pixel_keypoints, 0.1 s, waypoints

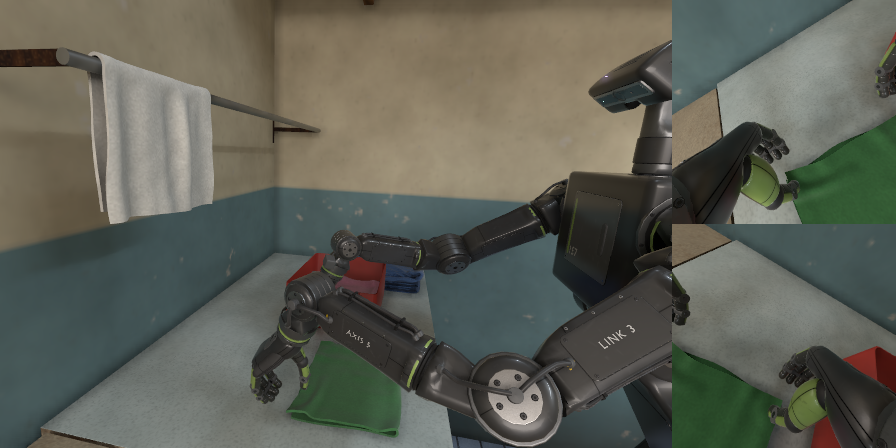R -48 262 831, 16 99 -3, -95 16 25, 40, tips 15 19 125, 21 74 125, 4 74 125, -12 75 121, -27 77 109. L -89 303 633, 25 91 33, 95 -17 -25, 40, tips 15 -19 124, 21 -74 125, 4 -75 125, -12 -75 122, -28 -77 109. Base. Camera 487, 4 -98 -21

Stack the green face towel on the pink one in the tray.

R473579496493649496468651498t500499501i501500500m500501500r500500500l500500500 L434654494466729497439731494t500500500i500500500m500500500r500500500l500500500 B501500500
